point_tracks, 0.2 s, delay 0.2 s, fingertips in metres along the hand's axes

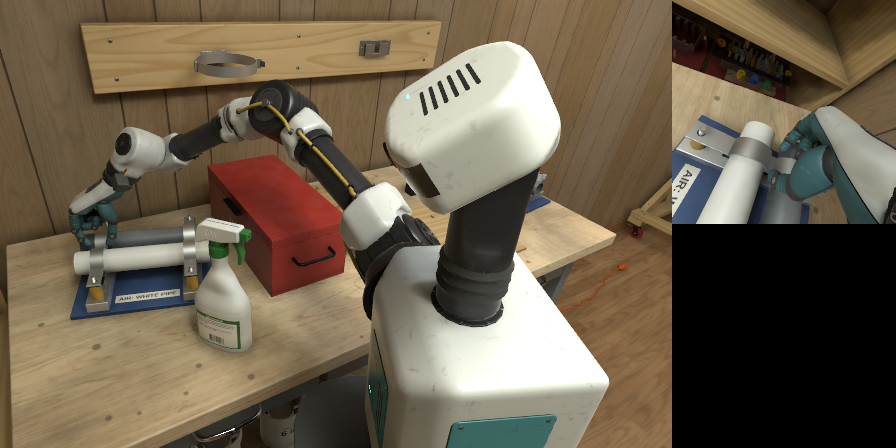R -495 35 936, -7 87 49, -98 4 -20, 15, tips 15 26 124, 15 68 125, 6 44 72, -9 40 66, -21 39 59. Base. Camera 666, 8 -84 -53
0: (85.3, 187.3, 0.877)
1: (106.2, 239.2, 0.939)
2: (88.2, 240.0, 0.932)
3 thumb: (0.015, 0.026, 0.124)
4 index: (0.015, 0.068, 0.125)
5 middle: (0.006, 0.044, 0.072)
6 ring: (-0.009, 0.040, 0.066)
7 little: (-0.021, 0.039, 0.059)
base: (0.000, 0.000, 0.000)

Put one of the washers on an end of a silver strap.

0: (86.3, 152.5, 0.812)
1: (108.8, 210.2, 0.876)
2: (89.9, 210.7, 0.869)
4 index: (0.014, 0.068, 0.125)
5 middle: (0.006, 0.044, 0.073)
6 ring: (-0.010, 0.040, 0.066)
